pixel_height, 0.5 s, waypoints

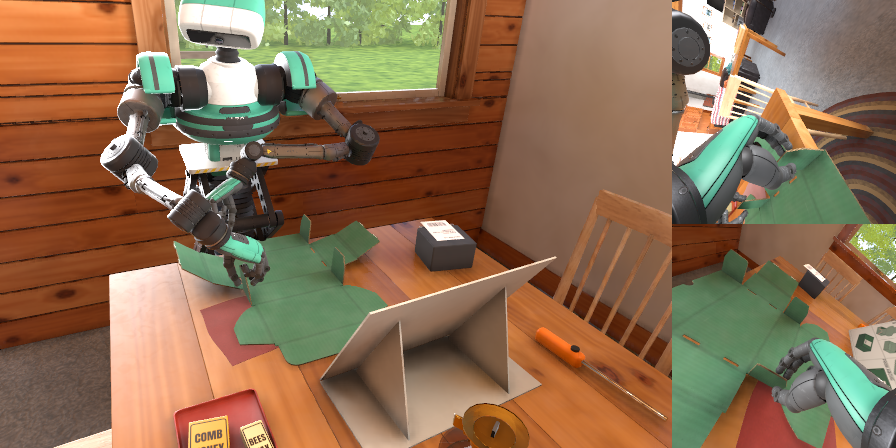R -180 545 836, -5 100 8, 91 1 42, 18, tips 15 31 124, 23 64 125, 6 63 126, -10 40 66, -21 39 60. L -280 541 1058, 16 91 -37, 91 1 42, 18, tips 15 -30 124, 23 -64 125, 6 -62 126, -10 -40 66, -21 -39 60. Base. Camera 607, 2 44 90, 100 -4 0

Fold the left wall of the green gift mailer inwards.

R245285044500500500483t499509500i500491500m500489500l500500500 L222235051500500500483t500491500i500509500m500511499r500500500l500500500 B500500500
